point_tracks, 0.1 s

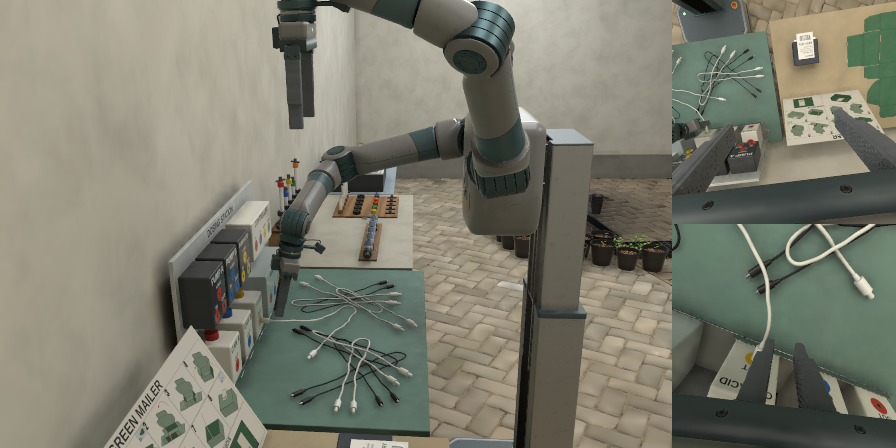R -161 242 1802, -19 94 27, 17 30 -94, 25. L -62 -199 1171, 3 95 31, -10 31 -94, 128. Base. Camera 887, -3 -95 -31
0: (285.4, 269.5, 1.769)
1: (277.4, 305.2, 1.823)
2: (278.8, 312.0, 1.780)
10: (298.3, 47.7, 1.134)
11: (294.9, 121.8, 1.102)
12: (307.4, 109.3, 1.241)
base: (0.000, 0.000, 0.000)

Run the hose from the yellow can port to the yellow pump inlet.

0: (297.7, 271.1, 1.742)
1: (287.4, 309.4, 1.783)
2: (295.1, 315.3, 1.747)
10: (297.9, 48.0, 1.133)
11: (294.6, 122.1, 1.101)
12: (307.1, 109.6, 1.241)
